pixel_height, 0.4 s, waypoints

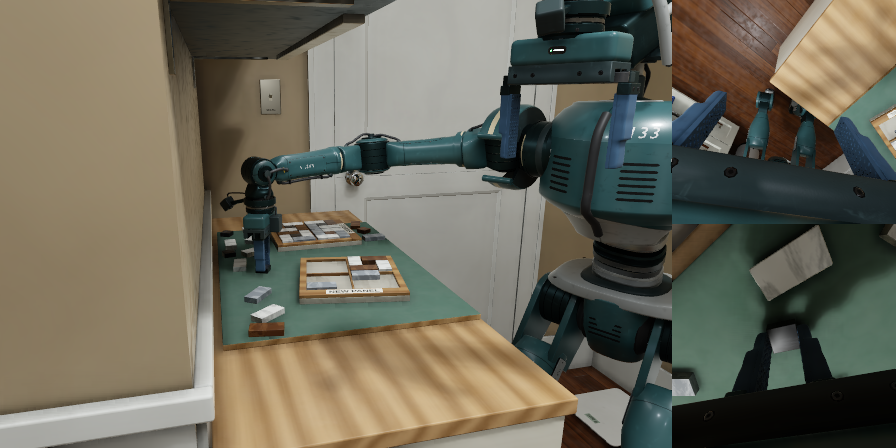R -168 366 1054, 0 100 0, 14 0 99, 28. L 248 62 552, 0 100 0, -64 0 77, 110. Base. Camera 398, 0 25 97, 100 1 0

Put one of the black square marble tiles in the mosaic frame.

R262253053500500500494 B500500500
